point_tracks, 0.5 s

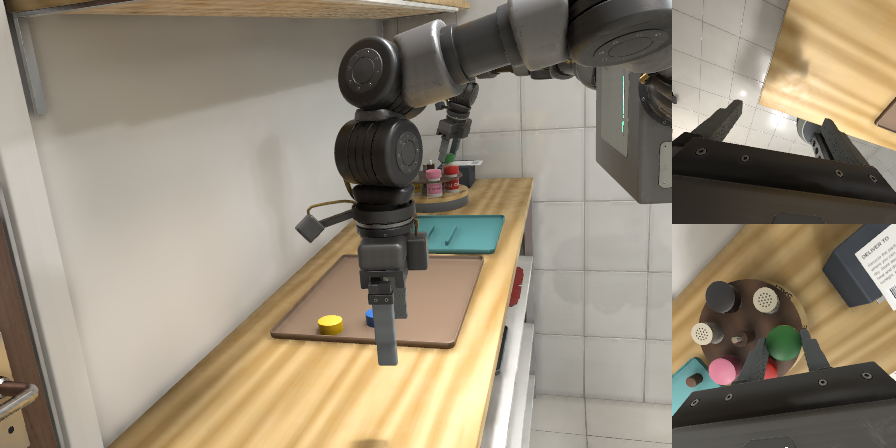R 347 -212 2004, -14 86 49, 71 -26 65, 44. L 67 122 746, 10 96 27, 19 -28 94, 110. Base. Camera 504, -10 -96 -27
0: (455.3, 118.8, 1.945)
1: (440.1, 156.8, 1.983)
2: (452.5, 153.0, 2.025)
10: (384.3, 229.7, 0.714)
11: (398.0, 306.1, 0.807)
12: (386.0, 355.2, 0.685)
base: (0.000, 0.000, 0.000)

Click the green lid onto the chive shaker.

0: (455.4, 120.3, 1.945)
1: (441.2, 158.0, 1.987)
2: (451.7, 154.7, 2.022)
10: (384.3, 229.9, 0.714)
11: (398.1, 306.3, 0.807)
12: (386.0, 355.4, 0.684)
